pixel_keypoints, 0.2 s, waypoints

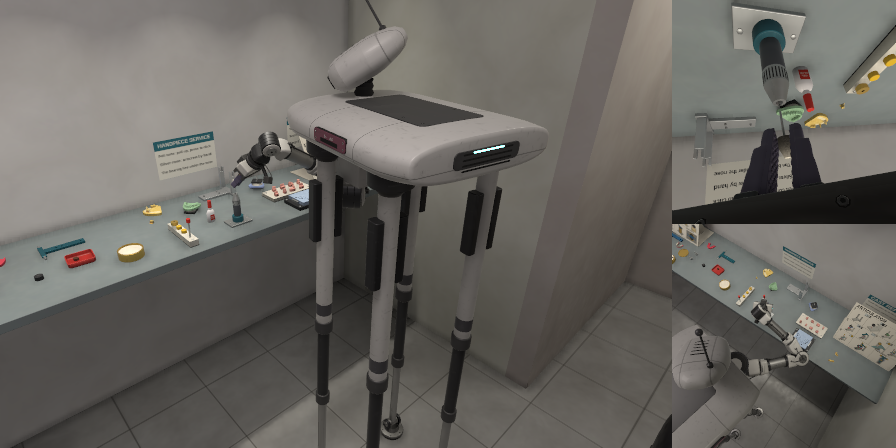R -360 -148 1589, -62 52 58, -42 41 -81, 13. Base. Camera 1595, 1 -89 -45

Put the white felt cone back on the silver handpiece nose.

R417409500402437497399440504 B500500500
